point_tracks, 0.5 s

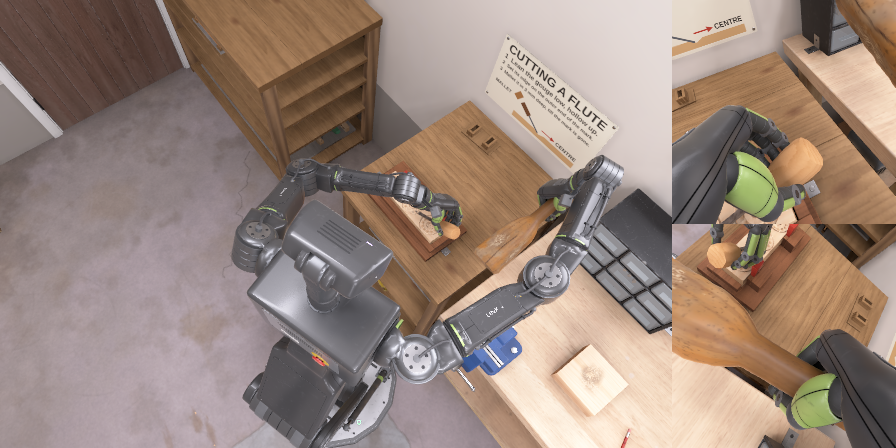R 570 -20 1296, 20 70 68, -58 -48 66, 0, tips 15 45 121, 22 49 125, 5 41 121, -12 47 122, -27 47 108. L 325 11 1414, 22 73 64, -87 45 -22, 32, tips 16 -22 124, 22 -70 126, 4 -68 125, -12 -64 121, -27 -66 109. Base. Camera 2278, -2 -42 -91
0: (553.6, 181.3, 1.214)
1: (552.2, 217.3, 1.289)
2: (545.7, 213.8, 1.302)
3: (0.015, 0.045, 0.121)
4: (0.022, 0.049, 0.125)
5: (0.005, 0.041, 0.121)
6: (-0.012, 0.047, 0.122)
7: (-0.027, 0.047, 0.108)
10: (443.6, 195.1, 1.337)
11: (439.4, 230.9, 1.408)
12: (454.0, 222.8, 1.420)
13: (0.016, -0.022, 0.124)
14: (0.022, -0.070, 0.126)
15: (0.004, -0.068, 0.125)
16: (-0.012, -0.064, 0.121)
17: (-0.027, -0.066, 0.109)
base: (0.000, 0.000, 0.000)

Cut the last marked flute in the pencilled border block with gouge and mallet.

0: (554.0, 181.2, 1.212)
1: (551.9, 217.7, 1.287)
2: (545.2, 214.2, 1.300)
3: (0.022, 0.081, 0.099)
4: (0.016, 0.013, 0.100)
5: (0.005, 0.037, 0.117)
6: (-0.012, 0.047, 0.121)
7: (-0.026, 0.046, 0.108)
10: (446.9, 191.3, 1.338)
11: (442.6, 227.7, 1.405)
12: (453.0, 222.5, 1.416)
13: (0.020, -0.060, 0.109)
14: (0.021, -0.049, 0.119)
15: (0.004, -0.058, 0.122)
16: (-0.012, -0.061, 0.120)
